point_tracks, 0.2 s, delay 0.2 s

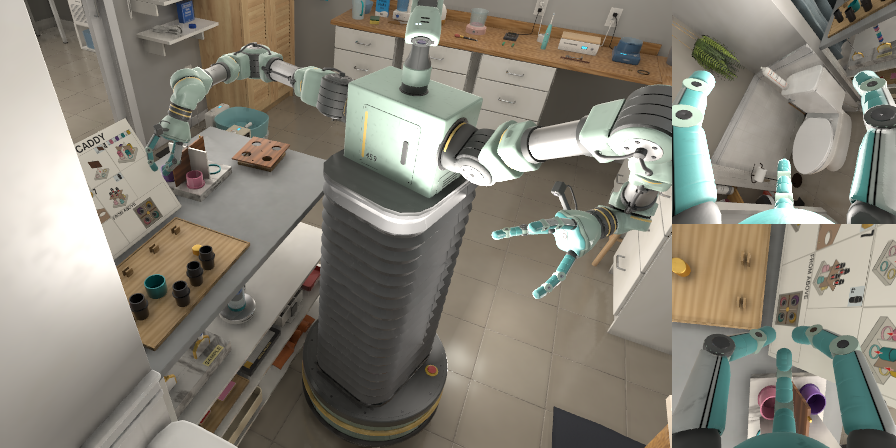R -487 -156 1309, -38 90 23, -73 -44 53, 20, tips 0 -18 146, 15 9 147, -15 9 146. L 354 52 880, -94 32 -14, -26 -37 89, 142, tips 0 82 147, 71 -41 147, -71 -41 147. Base. Camera 897, 5 -78 -63
0: (174.2, 126.9, 1.281)
1: (165.3, 170.0, 1.298)
2: (157.8, 164.6, 1.319)
3: (0.000, -0.018, 0.146)
4: (0.015, 0.009, 0.147)
5: (-0.015, 0.009, 0.146)
10: (577.6, 229.8, 0.897)
11: (498.2, 233.9, 0.953)
12: (551.6, 270.1, 0.808)
13: (0.000, 0.082, 0.147)
14: (0.071, -0.041, 0.147)
15: (-0.071, -0.041, 0.147)
base: (0.000, 0.000, 0.000)

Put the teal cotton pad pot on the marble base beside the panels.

0: (167.9, 157.6, 1.216)
1: (160.2, 203.3, 1.228)
2: (150.5, 197.7, 1.246)
3: (0.000, -0.019, 0.146)
10: (577.5, 229.9, 0.897)
11: (498.1, 233.9, 0.953)
12: (551.6, 270.1, 0.808)
